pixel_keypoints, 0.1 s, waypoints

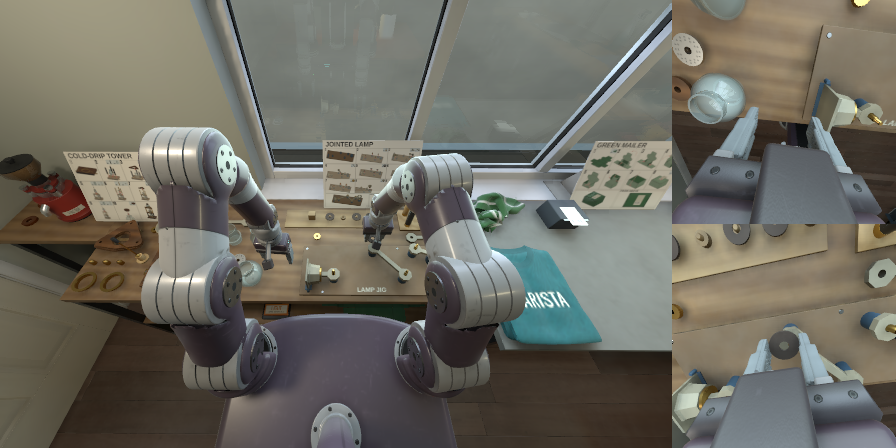R 138 50 832, 0 47 88, 100 0 0, 40. L -188 113 741, -1 59 81, 100 7 -4, 68. Base. Head 0 54. Camera 820, 0 -58 -81

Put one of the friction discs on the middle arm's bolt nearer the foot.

R542500498531523498544522498 L435520499456551500430548500 B500499500 E499497
